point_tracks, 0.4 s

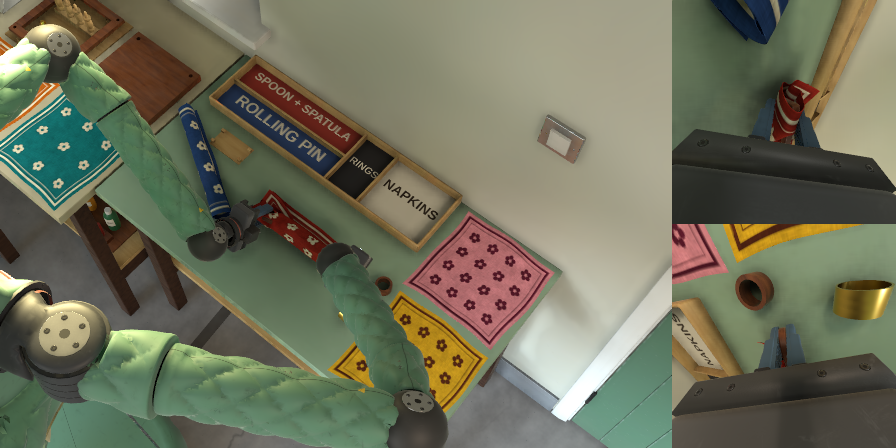R 47 125 1954, 21 21 96, -59 81 -5, 9. L -169 -22 2026, 53 -29 80, 36 -77 -52, 26. Base. Camera 1809, 0 -47 -88
0: (345.1, 269.5, 1.840)
1: (359.2, 272.6, 1.955)
2: (351.9, 282.7, 1.954)
10: (232.0, 228.5, 1.930)
11: (266.7, 206.0, 2.014)
12: (260.4, 221.1, 2.038)
base: (0.000, 0.000, 0.000)

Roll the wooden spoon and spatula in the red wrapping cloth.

0: (345.2, 269.6, 1.840)
1: (358.8, 273.2, 1.955)
2: (352.2, 282.3, 1.954)
10: (227.0, 230.6, 1.917)
11: (262.2, 207.8, 2.000)
12: (256.0, 222.9, 2.024)
